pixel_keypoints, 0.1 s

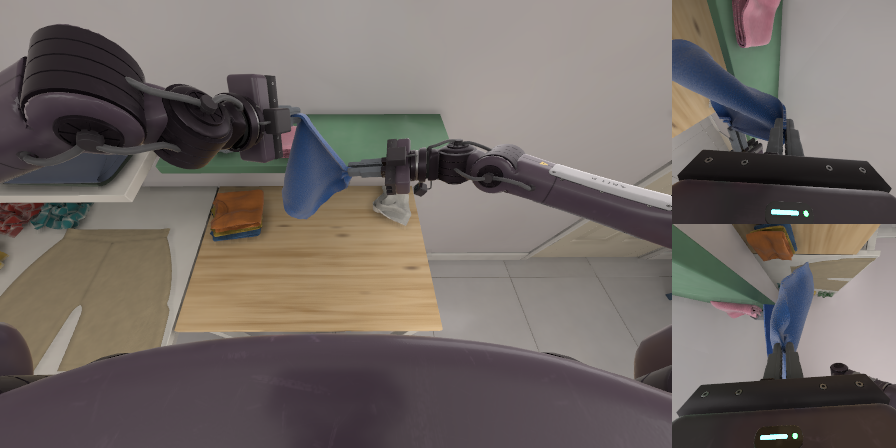R 40 -123 552, -95 -1 30, -12 92 -36, 5. L -77 -192 434, 38 -43 82, 0 -88 -47, 3. Base. Head 0 58. Camera 837, 0 -53 -85

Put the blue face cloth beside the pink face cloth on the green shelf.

R566419534512419518512428521 L409348497454330500455346494 B500500500
